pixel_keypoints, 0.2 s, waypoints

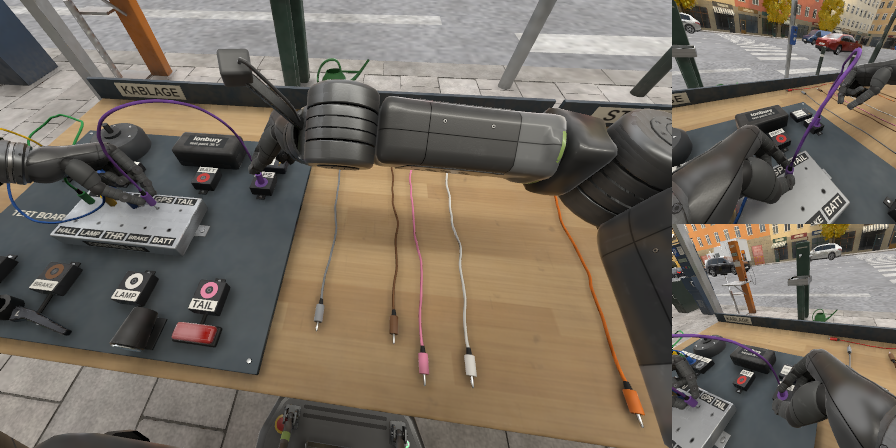R -130 -102 425, -66 41 63, 4 -82 57, 3, tips 15 34 125, 16 59 125, 6 44 74, -10 40 66, -22 39 60. L -339 -52 455, 63 62 47, -37 77 -52, 1, tips 14 -35 124, 16 -58 126, 6 -44 66, -10 -42 59, -22 -40 53. Base. Camera 418, -2 -57 -82

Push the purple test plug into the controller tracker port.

R461331500419414496421396503t500500500i500501500m500500500r500500500l501500500 L234381512306463514313453508t501493498i501509497m500500501r500500500l500500500 B500500500
